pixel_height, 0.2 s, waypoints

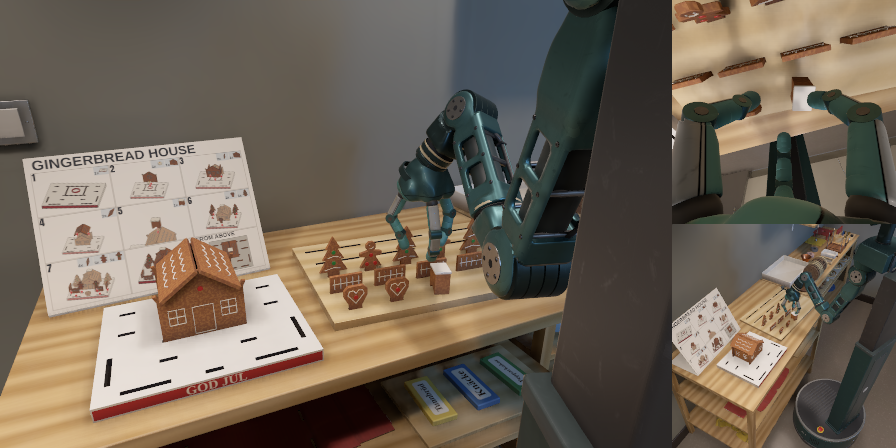R 155 337 764, 4 100 1, 90 -4 -43, 59, tips 0 -38 153, 33 19 153, -33 19 153. Base. Camera 448, -1 36 93, 100 2 0

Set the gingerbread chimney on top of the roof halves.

R439254089499510504500t500500500i500500500m500500500 B500500500
